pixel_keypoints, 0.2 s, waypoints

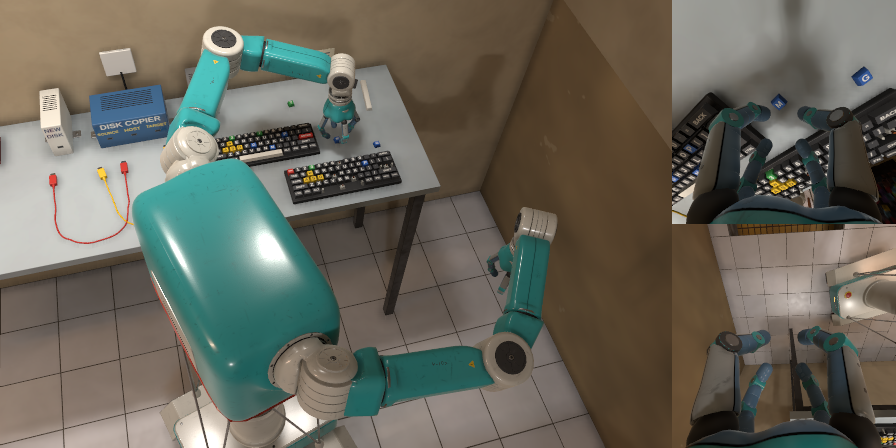R 385 123 1453, -4 55 83, -85 -46 27, 44, tips 0 -29 123, 29 0 124, 0 29 123, -29 0 123. L 6 -249 1752, -4 56 83, 93 -28 23, 44, tips 0 29 123, 29 0 123, 0 -29 123, -28 0 123. Base. Camera 2194, 5 -55 -83

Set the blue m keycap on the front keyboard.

R684539500683591500655569501t500500500i500500500m500500500r500500500 L504310503513353503491362503t500500500i500500500m500500500r500500500 B500500500
